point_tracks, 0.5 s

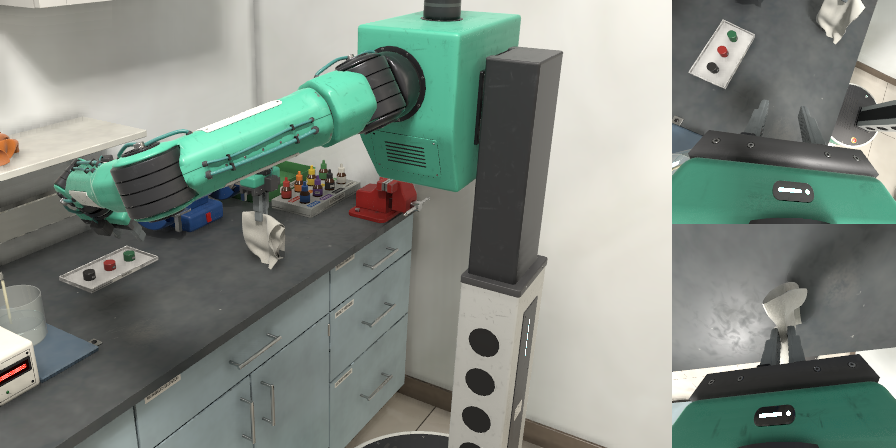R -193 -23 1841, -1 92 39, 52 -33 79, 11. L -440 20 1506, 18 46 87, 96 13 -27, 45. Base. Camera 832, 1 -92 -39
0: (259.1, 170.3, 1.794)
1: (256.7, 216.2, 1.828)
2: (264.0, 212.4, 1.853)
10: (101.4, 205.2, 1.402)
11: (141.3, 234.6, 1.498)
12: (114.6, 230.6, 1.515)
base: (0.000, 0.000, 0.000)

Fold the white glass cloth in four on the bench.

0: (261.5, 158.3, 1.791)
1: (259.7, 204.3, 1.827)
2: (265.8, 201.2, 1.848)
10: (101.3, 205.3, 1.402)
11: (141.2, 234.7, 1.498)
12: (114.4, 230.7, 1.515)
